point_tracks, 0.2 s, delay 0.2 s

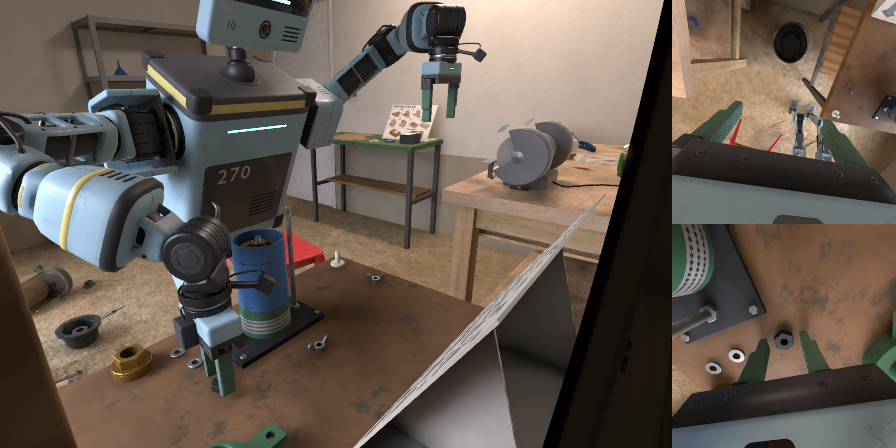R -174 227 563, 3 94 33, 64 24 -73, 42. L 257 -272 942, 2 94 34, -68 27 -68, 110. Base. Camera 422, -2 -94 -34
0: (206.9, 305.2, 0.524)
1: (210.2, 364.5, 0.586)
2: (227.5, 386.8, 0.541)
10: (441.7, 61.8, 0.901)
11: (424.7, 115.9, 0.898)
12: (450.5, 112.3, 0.987)
base: (0.000, 0.000, 0.000)

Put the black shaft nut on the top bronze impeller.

0: (207.3, 308.3, 0.525)
1: (214.4, 372.0, 0.577)
2: (223.6, 384.0, 0.553)
10: (441.6, 61.8, 0.901)
11: (424.7, 115.9, 0.898)
12: (450.5, 112.3, 0.987)
